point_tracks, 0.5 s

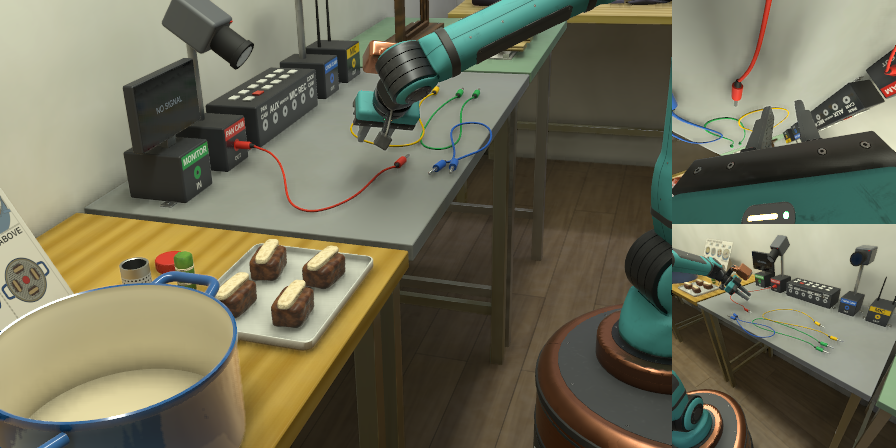R 68 -166 1607, -21 37 90, -98 -7 -20, 30. Camera 1439, -6 -91 -41
0: (388.7, 103.0, 1.499)
1: (384.3, 136.0, 1.612)
2: (358.3, 133.6, 1.602)

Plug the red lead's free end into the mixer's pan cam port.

0: (384.3, 105.6, 1.490)
1: (404.7, 137.8, 1.595)
2: (378.1, 135.4, 1.606)
